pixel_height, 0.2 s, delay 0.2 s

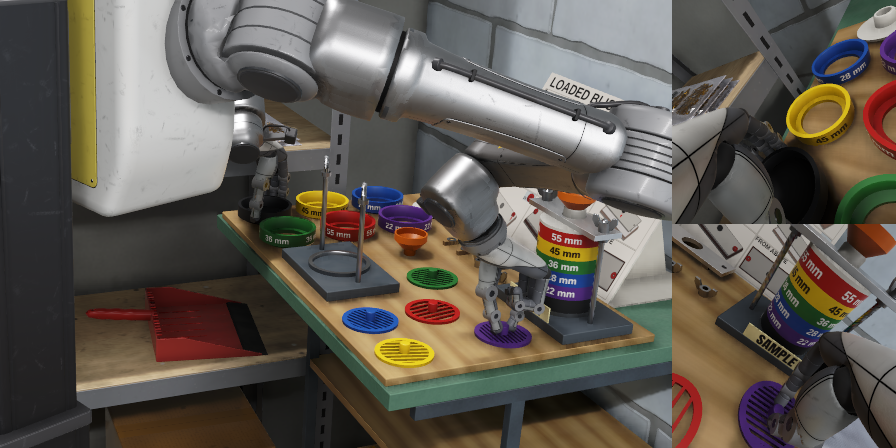R 274 652 1414, 0 100 0, 91 0 41, 1, tips 16 36 134, 18 61 135, 7 47 77, -11 43 69. L -81 648 1841, 0 100 0, -28 0 -96, 88, tips 10 0 134, 25 -103 136, 6 -105 135, -11 -101 131. Base. Camera 685, 2 34 94, 100 -6 0

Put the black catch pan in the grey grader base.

R496297074500500500499t501516495i503484493m500500495r500501495 L276183079500502500485t500483501i499509501m500506500r500504501 B500500500
